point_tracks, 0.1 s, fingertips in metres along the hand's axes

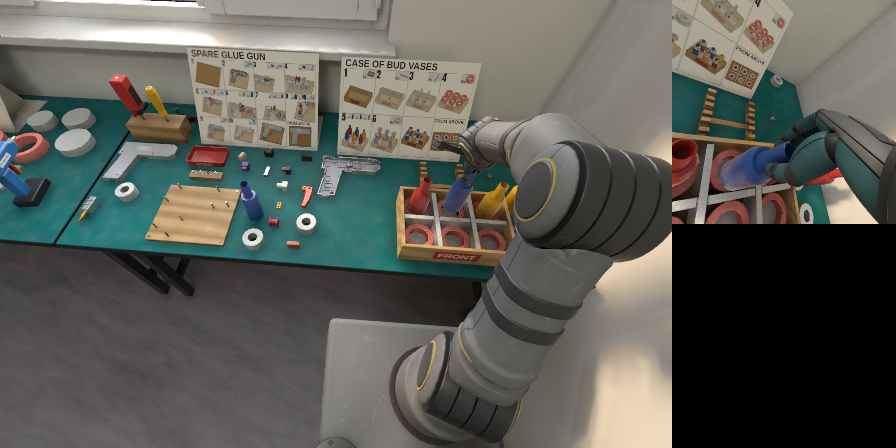R 324 -118 739, 0 55 84, 69 -61 39, 17, tips 12 24 104, 18 54 105, 4 53 105. Base. Head 4 57. Camera 770, 0 -54 -84
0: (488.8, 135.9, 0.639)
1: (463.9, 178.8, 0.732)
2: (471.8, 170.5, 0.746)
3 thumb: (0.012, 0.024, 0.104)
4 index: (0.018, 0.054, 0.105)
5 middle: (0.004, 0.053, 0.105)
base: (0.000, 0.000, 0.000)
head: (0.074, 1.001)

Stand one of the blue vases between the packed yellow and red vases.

0: (488.1, 139.8, 0.666)
1: (465.7, 178.6, 0.763)
2: (470.6, 174.0, 0.771)
3 thumb: (0.014, 0.040, 0.099)
4 index: (0.017, 0.045, 0.102)
5 middle: (0.004, 0.046, 0.102)
